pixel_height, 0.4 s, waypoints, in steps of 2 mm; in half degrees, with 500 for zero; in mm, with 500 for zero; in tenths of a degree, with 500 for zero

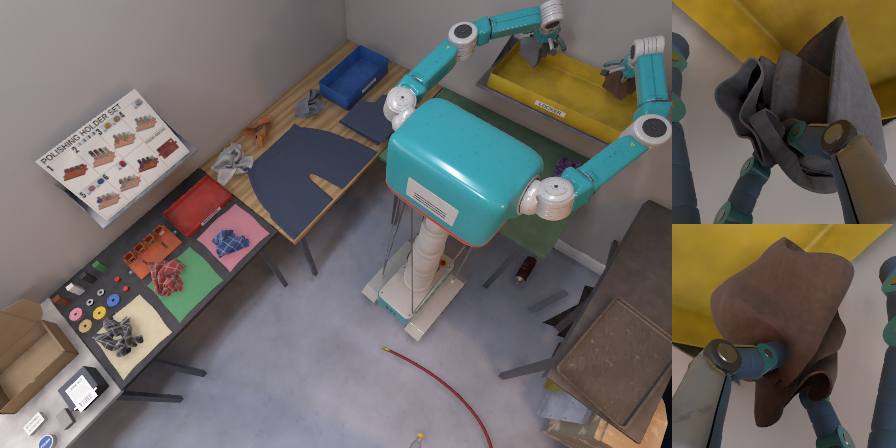R 951 1001 1059, 38 82 43, 53 -58 63, 6, tips 0 -7 121, 75 0 122, 0 13 124, -75 0 122. L 720 1005 1260, 36 82 45, -54 57 -62, 2, tips 0 5 122, 75 0 122, 0 -10 122, -84 0 118. Base. Camera 2350, -7 89 45, 100 8 0

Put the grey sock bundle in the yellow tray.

R624076662502500499494t500521484i500500500m500464470r500500500 L543044661502500499498t500477482i500500500m500533473r499500499
